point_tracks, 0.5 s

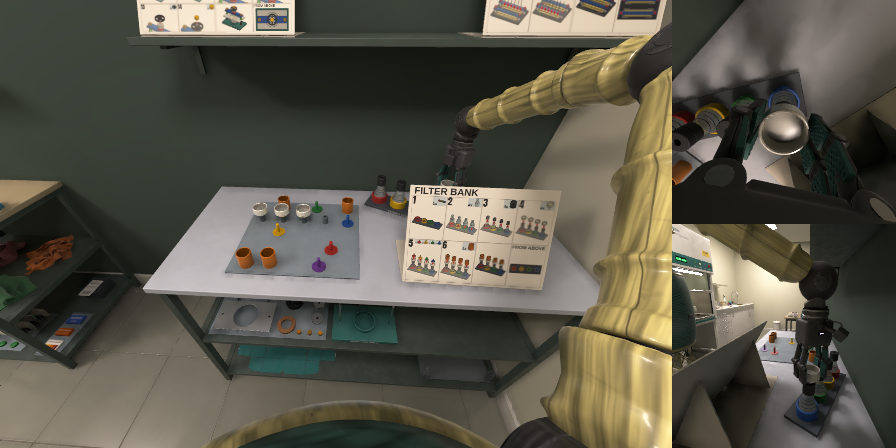R 417 -145 918, 0 77 64, 52 55 -65, 54. Base. Head -13 40. Camera 644, 0 -76 -64
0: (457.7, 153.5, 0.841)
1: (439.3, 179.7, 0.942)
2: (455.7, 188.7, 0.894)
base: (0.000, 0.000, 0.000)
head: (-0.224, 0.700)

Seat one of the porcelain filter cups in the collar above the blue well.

0: (457.5, 154.3, 0.843)
1: (439.8, 180.7, 0.942)
2: (454.8, 189.0, 0.898)
